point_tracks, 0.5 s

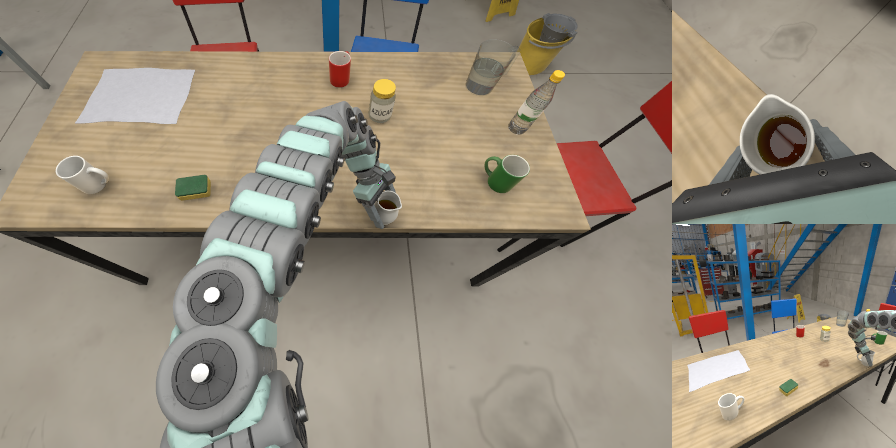R 147 -31 843, 41 62 67, -57 74 -35, 75. Base. Camera 1536, 0 -42 -91
0: (372.5, 182.7, 0.763)
1: (393.8, 200.7, 0.859)
2: (377.3, 224.5, 0.826)
base: (0.000, 0.000, 0.000)

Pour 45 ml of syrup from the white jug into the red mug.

0: (376.9, 159.3, 0.676)
1: (399.4, 183.4, 0.771)
2: (383.0, 206.5, 0.741)
